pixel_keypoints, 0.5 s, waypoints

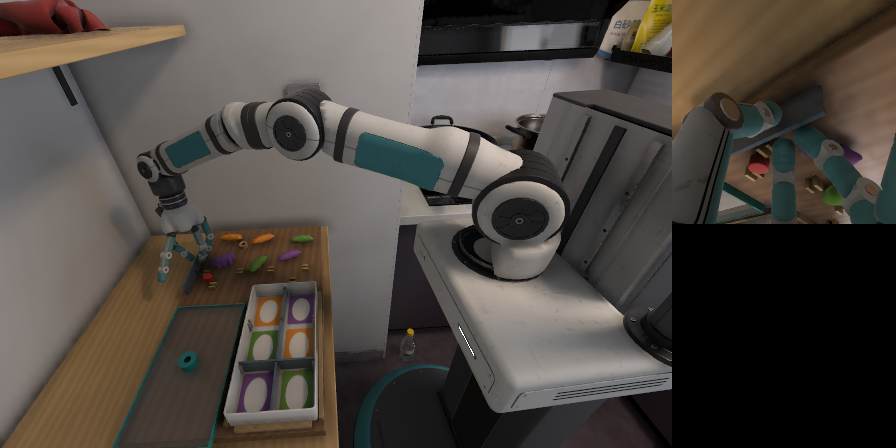R -374 84 823, 15 88 45, 99 -15 -4, 18, tips 0 -17 147, 113 -37 129, 10 14 147, -10 14 147, -112 -36 129. Base. Camera 598, -3 -81 -59

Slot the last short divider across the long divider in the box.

R346490505358549504366548505t500510500i500501500m493490501r506492500l500500500 B500500500
